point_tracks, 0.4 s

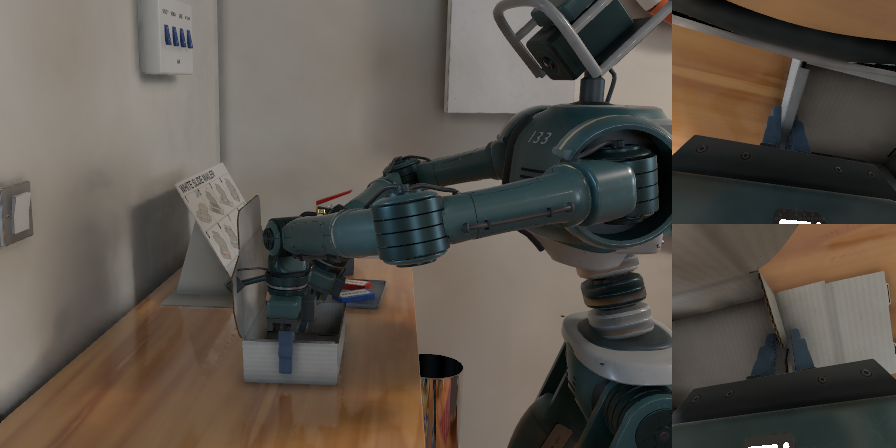R -66 188 1405, -39 90 20, 7 -19 98, 21. L -80 224 1180, -2 98 19, 8 -19 98, 9. Base. Camera 480, 1 -98 -19
0: (324.7, 265.6, 1.381)
1: (299.3, 324.8, 1.385)
2: (301.9, 317.9, 1.425)
10: (286.3, 290.6, 1.157)
11: (286.7, 359.2, 1.194)
12: (284.1, 366.0, 1.166)
base: (0.000, 0.000, 0.000)

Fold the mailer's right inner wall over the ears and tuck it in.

0: (324.1, 232.1, 1.376)
1: (298.4, 291.9, 1.378)
2: (301.2, 285.4, 1.422)
10: (286.0, 290.7, 1.156)
11: (286.6, 360.3, 1.189)
12: (284.8, 365.0, 1.170)
